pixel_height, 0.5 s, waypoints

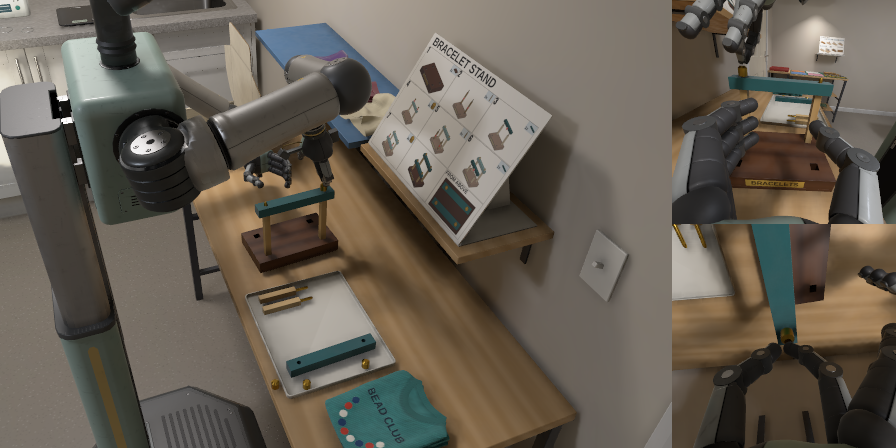R 0 880 1318, 19 97 14, -40 -5 91, 1, tips 0 -12 144, 23 102 129, 0 7 147, -23 102 130. L -138 950 1406, 45 0 -89, -89 0 -45, 59, tips 0 39 145, 23 -38 147, 0 -38 147, -23 -37 147. Base. Camera 1113, 2 61 79, 100 -3 0

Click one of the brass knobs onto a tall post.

R324177234500500500499t500508497i500499501m500487494r500500500 L272179163500500500501t500500500i500500500m500500500r500500500 B500500500
